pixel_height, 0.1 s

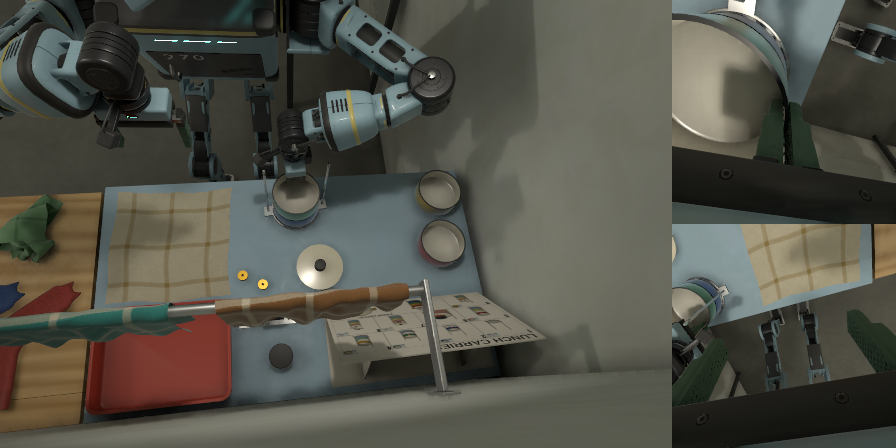R -267 708 429, 0 100 0, -100 0 -6, 110. L -13 1017 532, 0 100 1, -18 -1 98, 4. Base. Camera 1106, 9 93 36, 99 -10 0

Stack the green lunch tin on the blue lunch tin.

R153139398 L292174086500500500496
